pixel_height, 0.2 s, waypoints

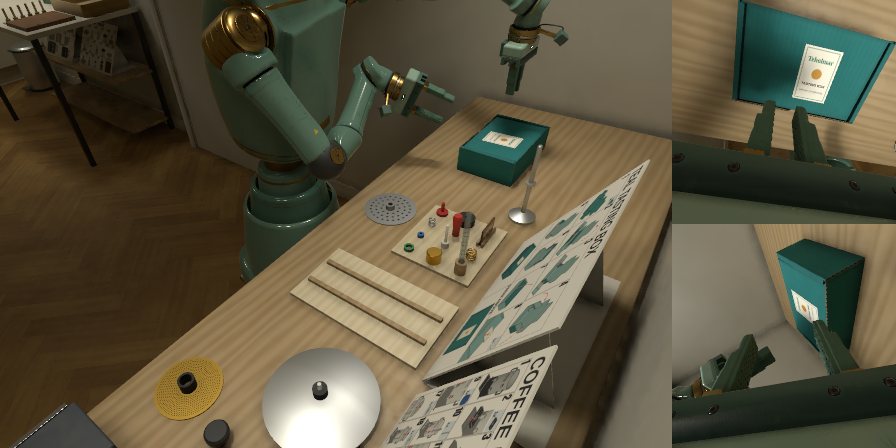R 246 501 1057, 89 37 -28, -29 91 29, 60. L 431 475 1103, 0 100 0, -64 0 -77, 20. Base. Camera 666, -4 63 77, 100 6 0

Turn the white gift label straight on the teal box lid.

R440107171501501502500 L515081204500500500500
